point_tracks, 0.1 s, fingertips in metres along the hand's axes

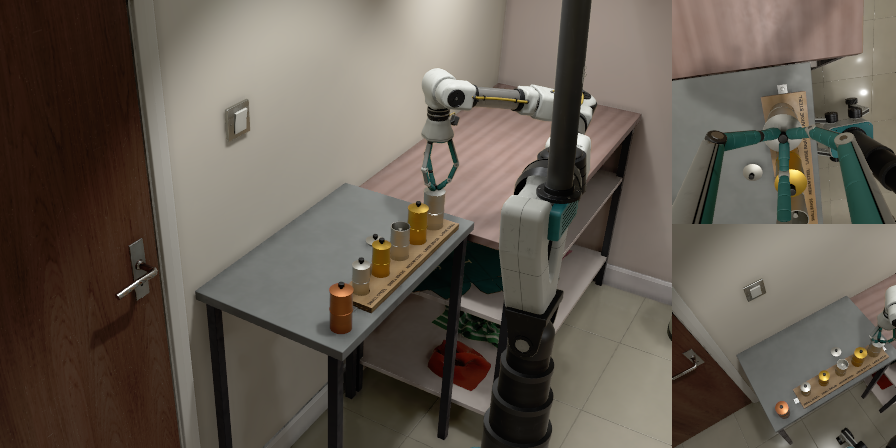R 274 -104 2313, 2 88 48, 33 45 -83, 8, tips 0 -12 198, 8 5 198, -8 5 198. Base. Camera 1223, 0 -86 -51
0: (436.0, 145.3, 2.255)
1: (432.2, 183.3, 2.325)
2: (436.5, 187.5, 2.302)
3 thumb: (0.000, -0.012, 0.198)
4 index: (0.008, 0.005, 0.198)
5 middle: (-0.008, 0.005, 0.198)
base: (0.000, 0.000, 0.000)

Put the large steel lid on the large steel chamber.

0: (436.4, 149.2, 2.260)
1: (430.7, 185.6, 2.338)
2: (438.0, 192.7, 2.299)
3 thumb: (0.000, 0.011, 0.190)
4 index: (-0.020, -0.013, 0.183)
5 middle: (0.020, -0.012, 0.183)
